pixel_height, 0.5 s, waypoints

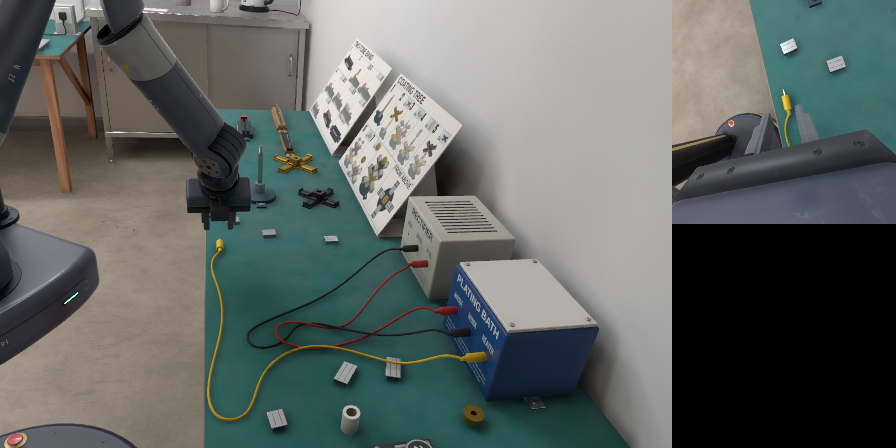R -183 526 918, -11 87 48, 97 0 22, 34. Base. Camera 604, 4 48 87, 100 -9 0

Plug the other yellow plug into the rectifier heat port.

R219241022500503500500 B500500500
